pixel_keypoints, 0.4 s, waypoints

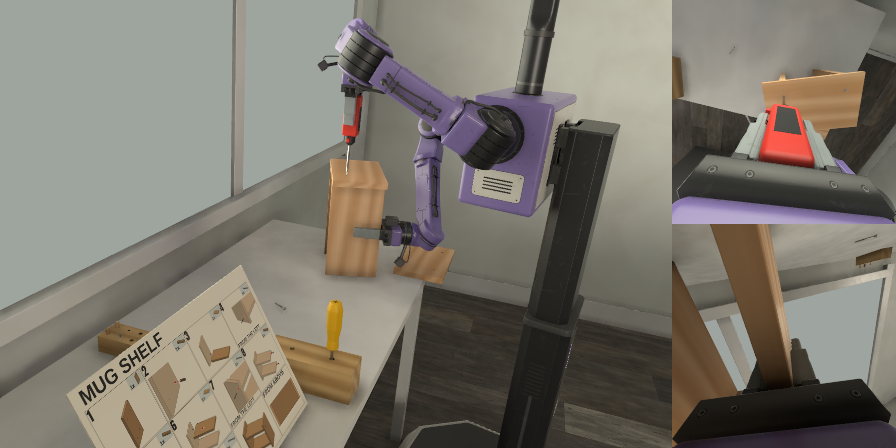R 62 18 1598, -100 -7 -6, 3 34 -94, 22. L 41 -282 1487, -8 93 35, 26 -32 91, 46. Base. Camera 1458, 7 -94 -34

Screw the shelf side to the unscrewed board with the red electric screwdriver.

R561512501520506494520510507 L492258396491332398484336400 B500500500
